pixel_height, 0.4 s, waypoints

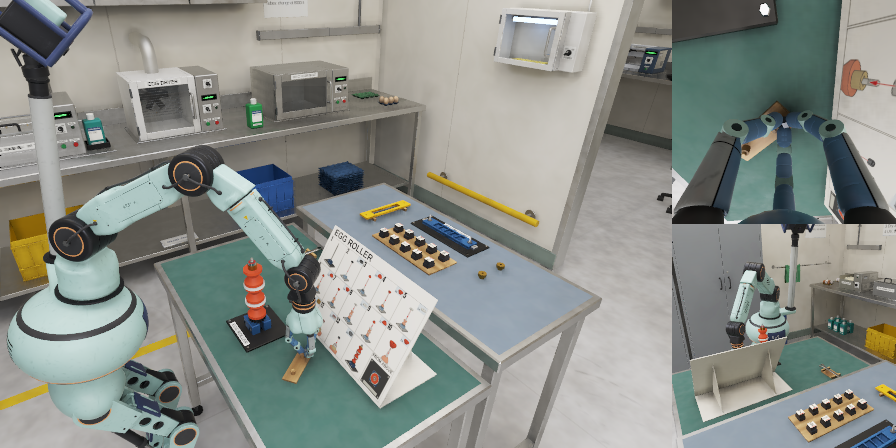R -73 881 893, 0 100 0, 100 0 -7, 6, tips 0 -10 147, 9 6 146, -10 6 146. Base. Camera 902, 1 48 88, 100 -1 0

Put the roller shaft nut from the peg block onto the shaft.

R304348023500500500494t500505498i493495496m505496497
